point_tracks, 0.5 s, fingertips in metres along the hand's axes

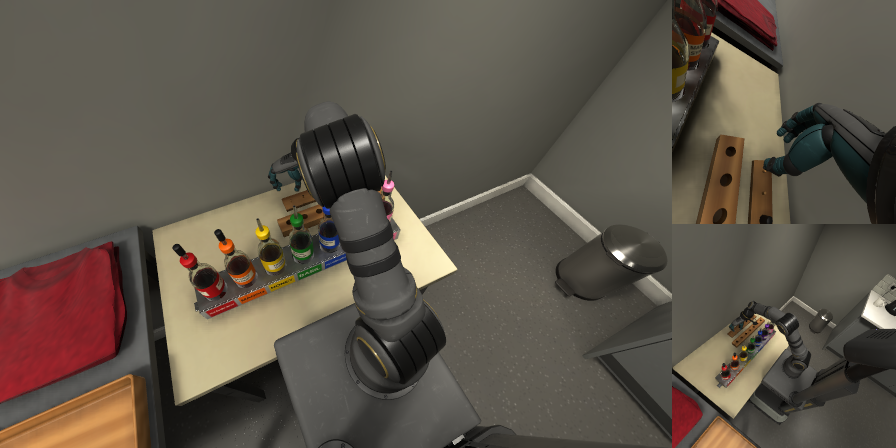R -129 -98 767, -1 57 82, -99 -12 8, 35, tips 12 15 105, 18 63 106, 3 63 105. Base. Camera 733, 0 -56 -83
0: (279.6, 151.2, 0.668)
1: (296.7, 187.2, 0.765)
2: (276.4, 184.9, 0.769)
3 thumb: (0.012, 0.015, 0.105)
4 index: (0.018, 0.063, 0.106)
5 middle: (0.003, 0.063, 0.105)
base: (0.000, 0.000, 0.000)

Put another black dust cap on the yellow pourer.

0: (305.5, 149.2, 0.773)
1: (317.7, 181.0, 0.870)
2: (299.7, 178.7, 0.875)
